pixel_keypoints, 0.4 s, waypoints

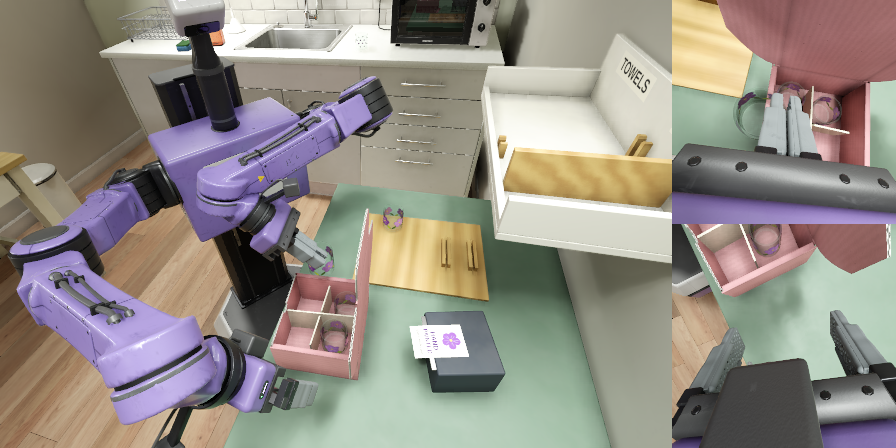R -82 214 467, 34 44 83, 88 16 -45, 94. L -35 64 636, 73 57 37, -18 69 -70, 6. Base. Camera 1418, -6 -73 -68

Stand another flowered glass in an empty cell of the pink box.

R387721498409709499475753499 L410523467463584470466572465
